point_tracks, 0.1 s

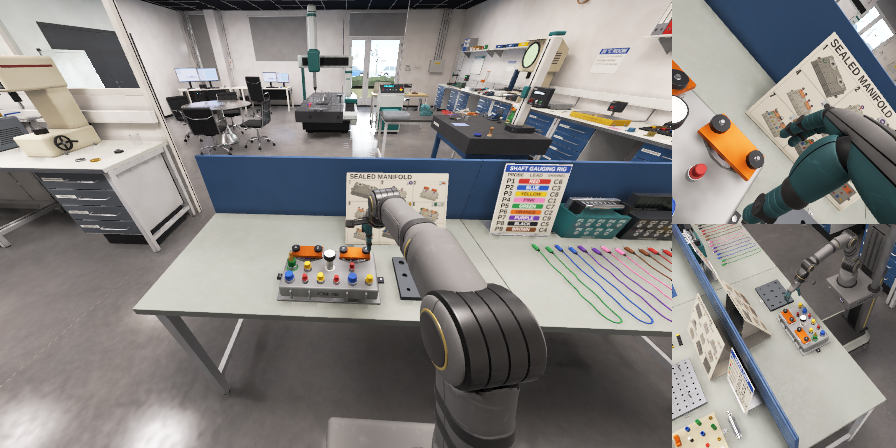R 97 43 693, 0 81 59, 0 -59 81, 76, tips 13 -5 105, 20 84 106, 6 83 105. Base. Camera 639, 0 -81 -59
0: (369.9, 203.6, 0.622)
1: (368.1, 247.4, 0.654)
2: (364.7, 227.6, 0.731)
3: (0.013, -0.005, 0.105)
4: (0.020, 0.084, 0.106)
5: (0.006, 0.083, 0.105)
base: (0.000, 0.000, 0.000)

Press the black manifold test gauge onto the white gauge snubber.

done
